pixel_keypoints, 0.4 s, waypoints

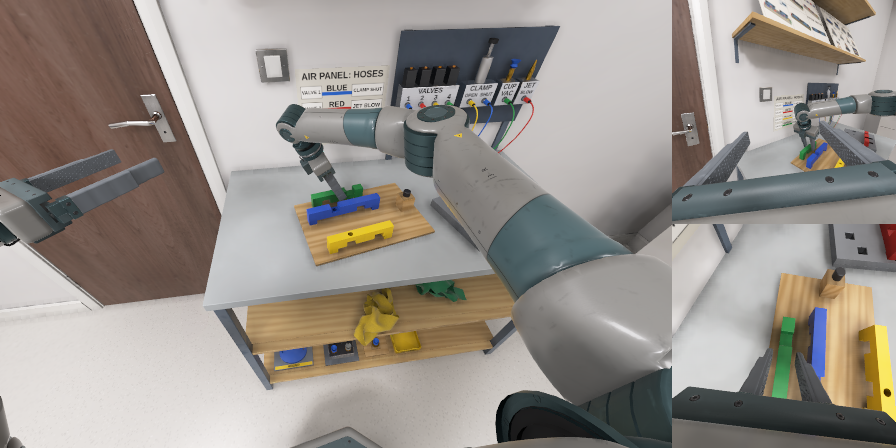R 8 -102 843, 41 53 74, 33 67 -66, 41. L -339 -100 447, 50 -56 66, 86 22 -47, 128. Base. Camera 583, 0 -70 -71

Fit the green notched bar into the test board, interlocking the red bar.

R484415509498445508505463509 L206463499319416500273401499 B500500500
